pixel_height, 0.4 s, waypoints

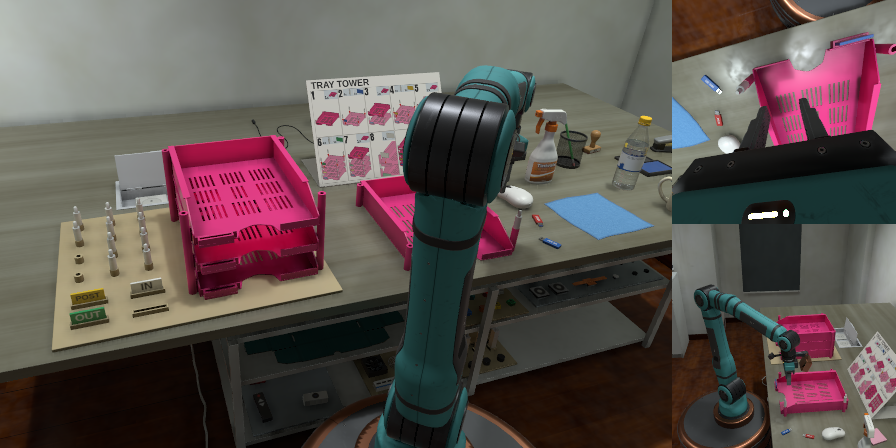R 373 567 1110, 1 100 0, -94 1 -33, 42. Camera 734, 2 52 85, 100 -4 0

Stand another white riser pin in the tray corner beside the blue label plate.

R419173200500500501500
